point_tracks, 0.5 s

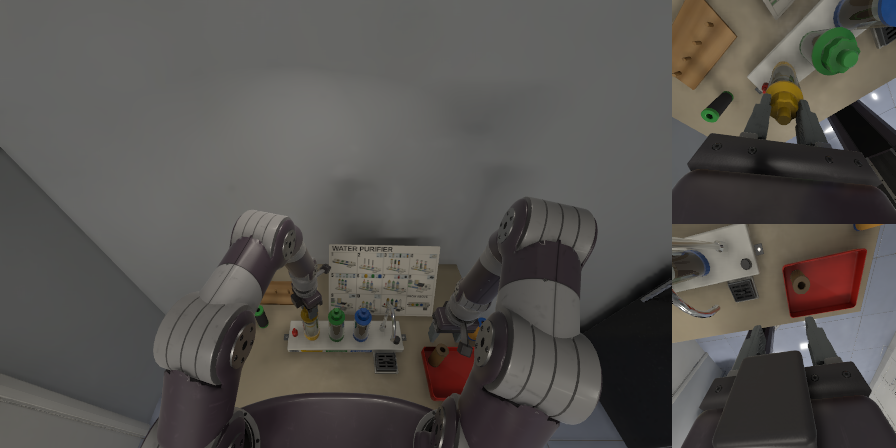R 306 317 740, 0 72 70, 100 0 0, 59. L -88 278 850, 0 72 69, 62 54 -56, 36. Base. Camera 1018, 0 -71 -70
0: (456.9, 315.0, 0.657)
1: (429.2, 334.8, 0.741)
2: (457.1, 334.9, 0.740)
10: (305.1, 288.2, 0.767)
11: (313.0, 314.9, 0.834)
12: (303.2, 302.3, 0.866)
base: (0.000, 0.000, 0.000)

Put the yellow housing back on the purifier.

0: (457.0, 315.0, 0.656)
1: (429.2, 334.9, 0.740)
2: (457.1, 335.0, 0.740)
10: (305.4, 291.4, 0.778)
11: (312.4, 316.2, 0.849)
12: (304.3, 305.9, 0.875)
